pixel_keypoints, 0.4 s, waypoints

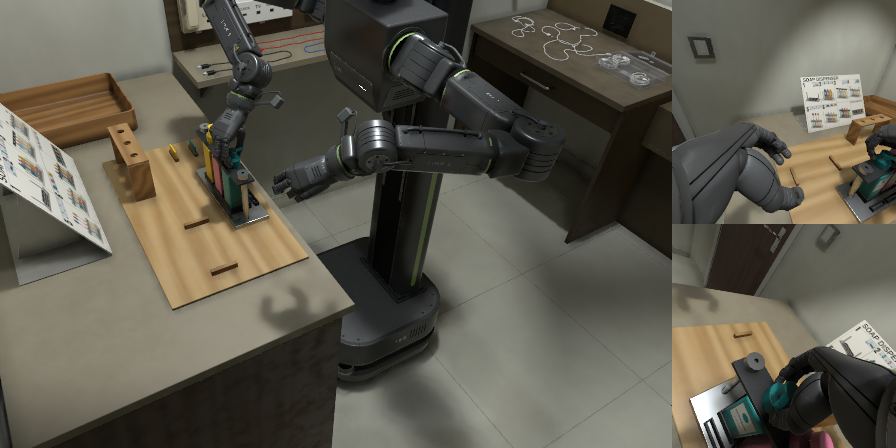R -238 -150 1267, -4 75 66, -58 52 -62, 25, tips 8 19 104, 20 56 105, 6 57 105, -8 34 51, -17 33 46. L -84 -79 1047, -37 18 91, 85 -32 41, 36, tips 12 -15 104, 20 -63 106, 5 -63 106, -9 -34 56, -18 -33 50. Base. Camera 1698, 4 -75 -66

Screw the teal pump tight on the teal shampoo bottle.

R392333500404394501388409498t500498500i500503500m500503500r500500499l500500500 L476410500t500501501m500499500l500500500 B500500500
